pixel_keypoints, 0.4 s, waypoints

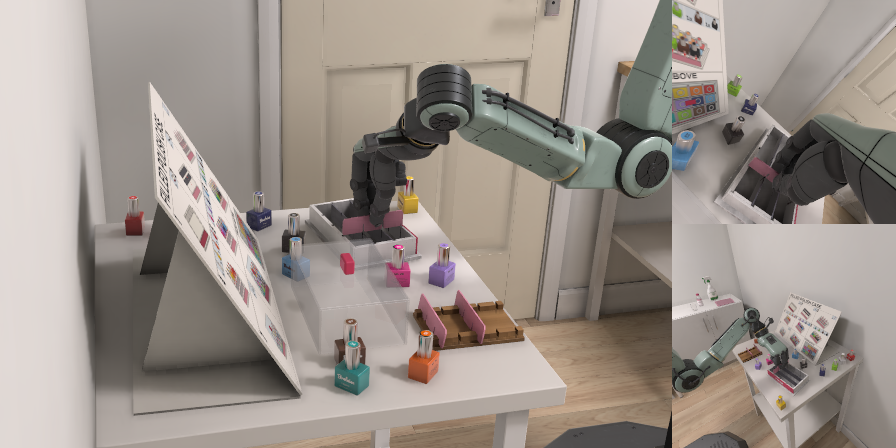R 57 -18 1390, -7 87 48, -41 -46 78, 0, tips 20 48 148, 31 64 150, 9 64 150, -14 51 68. Base. Camera 632, 2 -91 -42

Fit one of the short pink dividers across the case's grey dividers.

R543376502539490500533479503t501511496i499495498m499494497r500500500 B500500500
